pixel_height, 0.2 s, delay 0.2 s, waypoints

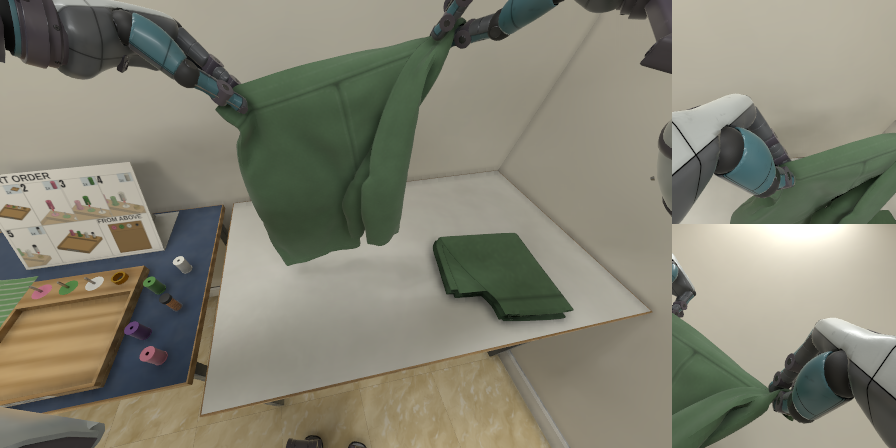R 158 56 408, -41 63 66, -55 -75 37, 0, tips 20 45 154, 35 61 154, 5 61 153. L -148 127 358, 75 65 10, 15 -1 -99, 0, tips 20 -46 154, 26 -65 155, 7 -61 155. Base. Camera 661, 0 76 65, 100 0 0

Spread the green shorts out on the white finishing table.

R448033595522492502501t504530488i493482492m501494497 L233091538500500500500t504470488i503520492m500508495 B500500500
